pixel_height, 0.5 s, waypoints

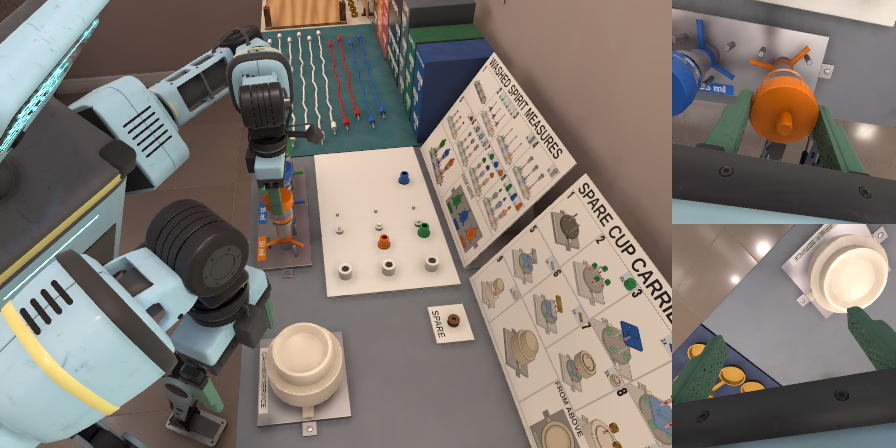R -138 517 279, 0 100 0, 41 0 91, 110. L -138 609 673, 0 100 -1, 3 -1 -100, 55. Base. Camera 755, -3 71 70, 100 4 0

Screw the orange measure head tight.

L277197146501421500514
